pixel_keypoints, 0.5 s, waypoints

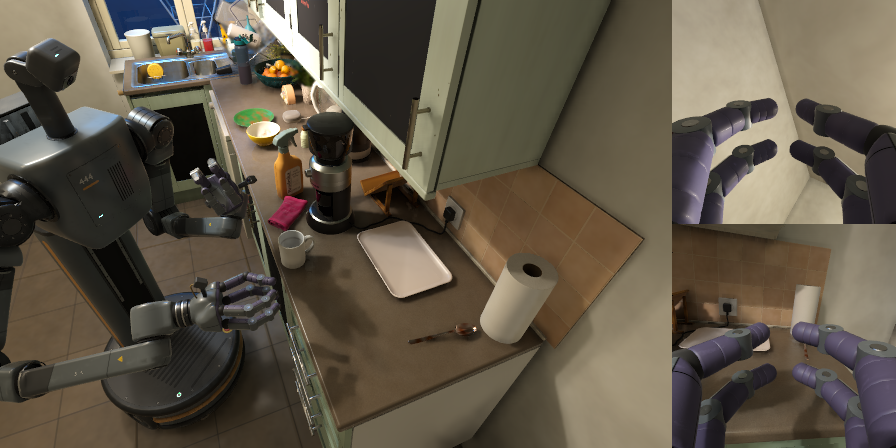R -149 166 854, 97 -18 16, 23 56 -80, 20, tips 22 -22 175, 22 17 174, -22 17 174, -22 -17 174. L -283 -96 836, 8 -14 -99, -55 -83 7, 15, tips 22 19 174, 22 -15 173, -22 -15 173, -22 15 173. Camera 879, 1 -74 -68

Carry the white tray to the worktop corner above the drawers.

R405617527454592525457613520t500498500i500506502m500506502r500494502 L390463502382413523379439503t500504502i500492503m500492503r500508503
